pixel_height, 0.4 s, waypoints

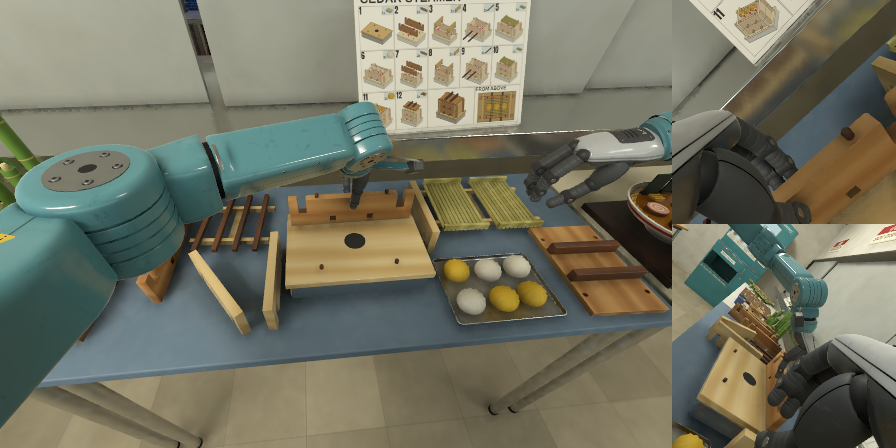R 338 290 358, -40 91 5, -91 -40 9, 23, tips 15 28 124, 24 66 125, 6 66 125. L 34 375 458, -1 100 2, 12 2 -99, 15, tips 15 -31 125, 24 -61 126, 7 -62 125. Base. Head -5 45. Camera 497, 0 70 71, 100 0 0

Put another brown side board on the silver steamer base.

R545195208500500500501t500499500i500500500m500500500 L349167195500497501509t500504500i500495500m500496500 B500500500 E500500
